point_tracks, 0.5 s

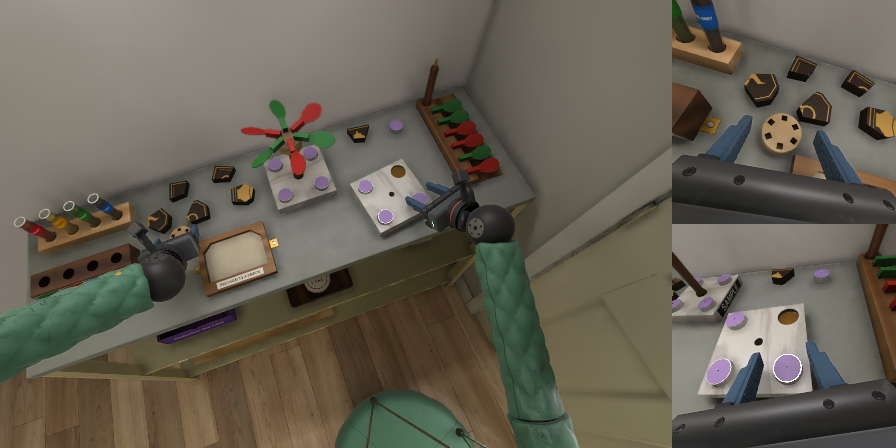R 204 -72 874, -46 -37 81, 81 -56 20, 55. L -379 31 865, -25 -33 91, 92 -38 11, 79. Base. Camera 1696, -5 -41 -91
0: (456.0, 210.3, 0.777)
1: (407.8, 201.6, 0.866)
2: (431.4, 184.7, 0.881)
10: (167.4, 256.9, 0.756)
11: (195.7, 227.9, 0.870)
12: (155.7, 244.0, 0.859)
base: (0.000, 0.000, 0.000)

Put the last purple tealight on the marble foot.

0: (445.1, 171.8, 0.795)
1: (399.0, 165.7, 0.883)
2: (422.6, 150.2, 0.898)
10: (167.5, 256.9, 0.756)
11: (195.8, 227.9, 0.871)
12: (155.8, 243.9, 0.860)
